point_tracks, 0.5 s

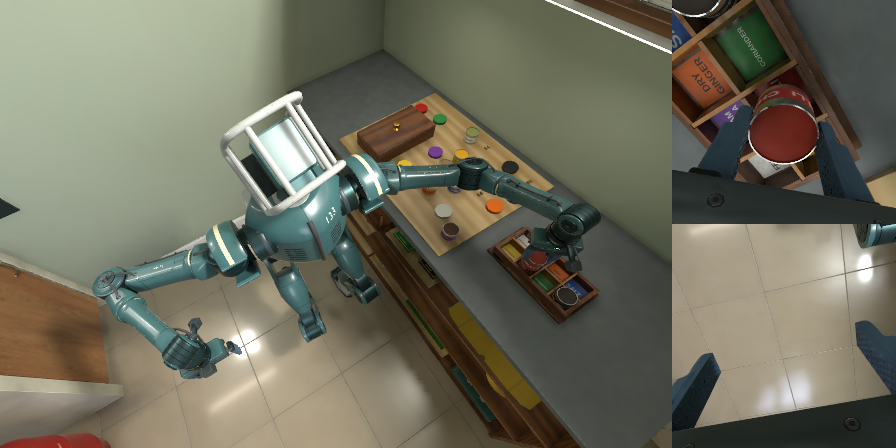R -337 398 869, 8 51 86, 86 -47 20, 110. L 583 98 876, 10 52 85, -96 -17 22, 50. Base. Camera 947, -10 -51 -86
0: (198.4, 355.8, 0.767)
1: (196.5, 374.3, 0.857)
2: (238.8, 348.8, 0.882)
10: (557.9, 236.8, 0.775)
11: (523.1, 254.4, 0.884)
12: (549.6, 259.1, 0.869)
base: (0.000, 0.000, 0.000)

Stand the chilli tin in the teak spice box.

0: (198.4, 355.8, 0.767)
1: (196.5, 374.3, 0.856)
2: (238.8, 348.8, 0.882)
10: (551.2, 242.8, 0.803)
11: (520.8, 259.7, 0.911)
12: (541.2, 263.3, 0.899)
